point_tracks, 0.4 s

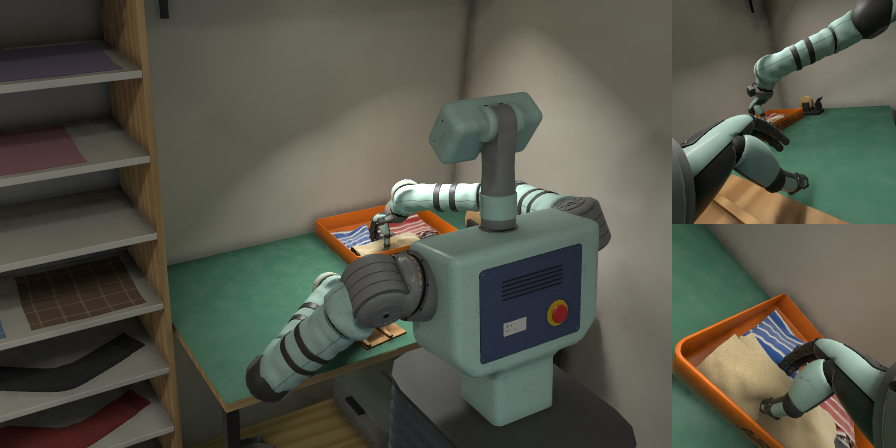R 121 54 2092, -2 90 44, -48 -40 78, 45, tips 13 10 105, 18 68 105, 3 67 105. L 121 165 1810, 64 54 55, -6 74 -67, 45, tips 13 -11 105, 18 -68 106, 3 -68 105. Base. Camera 1013, 2 -90 -44
0: (381.3, 202.9, 2.039)
1: (385.3, 247.6, 2.066)
2: (373.1, 237.8, 2.117)
3: (0.013, 0.010, 0.105)
4: (0.018, 0.068, 0.105)
5: (0.003, 0.067, 0.105)
10: (354.2, 266.8, 1.744)
11: (385.7, 303.5, 1.788)
12: (386.1, 281.5, 1.831)
13: (0.013, -0.011, 0.105)
14: (0.018, -0.068, 0.106)
15: (0.003, -0.068, 0.105)
base: (0.000, 0.000, 0.000)

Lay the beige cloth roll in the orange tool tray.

0: (381.5, 198.0, 2.033)
1: (385.6, 242.9, 2.060)
2: (373.2, 233.2, 2.111)
4: (0.018, 0.067, 0.106)
5: (0.003, 0.068, 0.105)
10: (354.2, 266.8, 1.744)
11: (385.7, 303.5, 1.788)
12: (386.1, 281.6, 1.831)
15: (0.004, -0.068, 0.105)
